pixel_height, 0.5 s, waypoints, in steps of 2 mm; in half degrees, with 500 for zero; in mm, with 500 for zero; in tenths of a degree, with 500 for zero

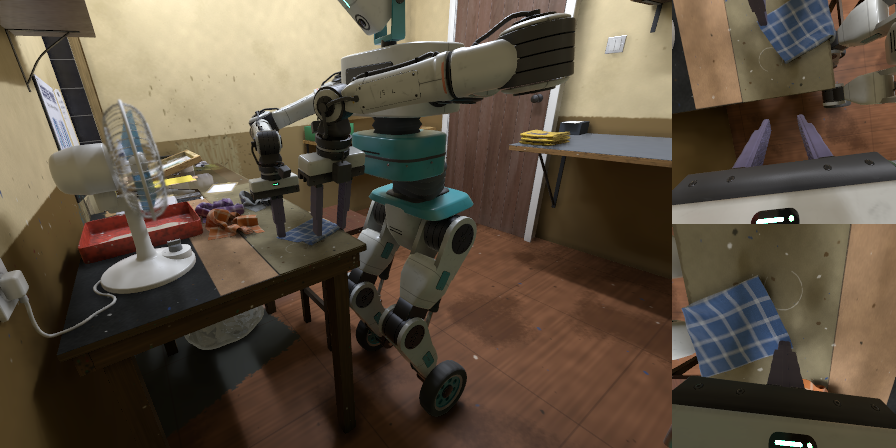R -183 368 857, 1 100 0, -91 1 -42, 0. L -30 270 651, -11 98 17, 85 0 53, 50. Base. Camera 1134, -2 38 93, 100 6 0

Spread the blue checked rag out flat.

R261237381500504500500 L328225432 B500500500
